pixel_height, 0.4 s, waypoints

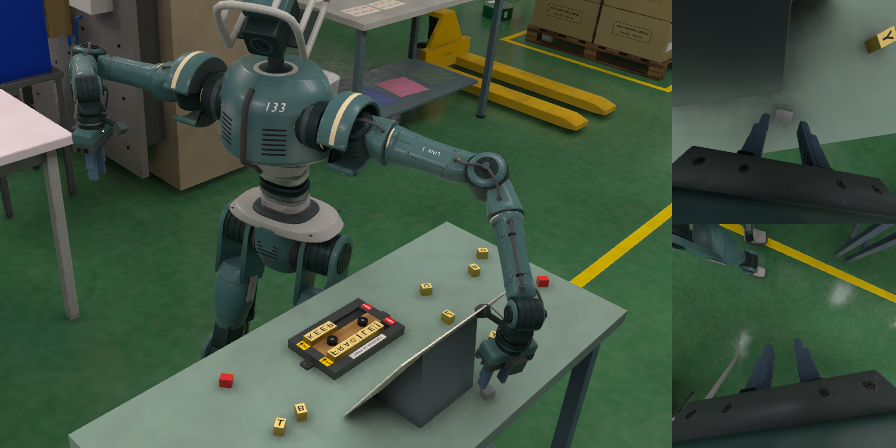R -516 902 1666, 1 100 0, -19 0 -98, 28. L 386 1109 1233, -10 97 20, 90 1 43, 39. Base. Camera 1163, 3 52 85, 100 -6 0

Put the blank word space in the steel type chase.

R096171260 L489383036500499500500 B500500500
